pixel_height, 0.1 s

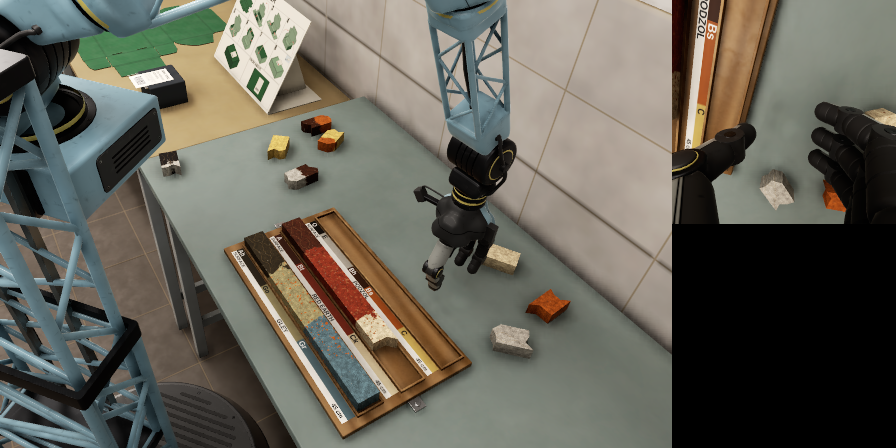R 252 800 731, -1 100 0, 68 1 74, 62, tips 0 -44 176, 30 42 178, 0 42 178, -30 41 178. Base. Camera 889, 3 69 73, 100 -4 0

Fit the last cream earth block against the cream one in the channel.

R469254089501489499501t500500500i500500500m500500500r500500500 B500500500
